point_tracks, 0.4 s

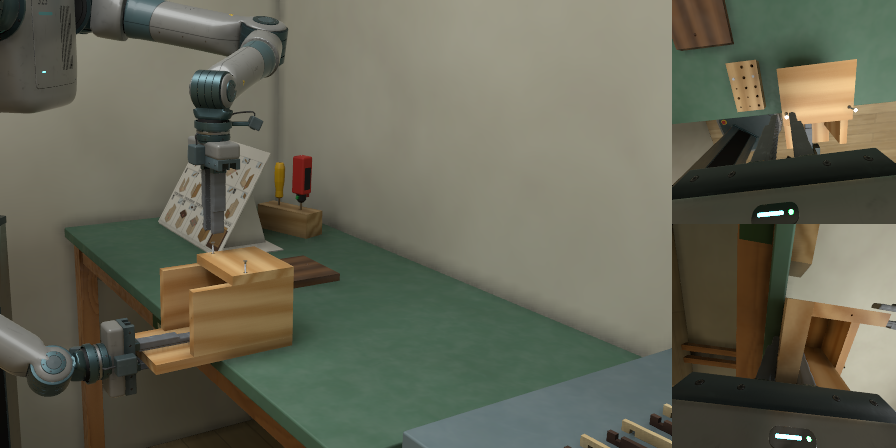R -264 223 1494, 85 -10 52, 3 -97 -24, 18. L -236 2 1546, -3 97 25, 57 22 -79, 20. Base. Camera 599, 3 -97 -25
0: (129.8, 354.8, 1.432)
1: (193.3, 352.1, 1.498)
2: (193.0, 333.2, 1.489)
10: (212.3, 162.8, 1.516)
11: (217.5, 226.6, 1.530)
12: (208.0, 222.0, 1.561)
base: (0.000, 0.000, 0.000)

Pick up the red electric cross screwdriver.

0: (129.9, 354.5, 1.432)
1: (193.3, 346.5, 1.496)
2: (193.1, 336.5, 1.491)
10: (229.6, 116.7, 1.586)
11: (236.1, 178.1, 1.605)
12: (219.4, 173.8, 1.632)
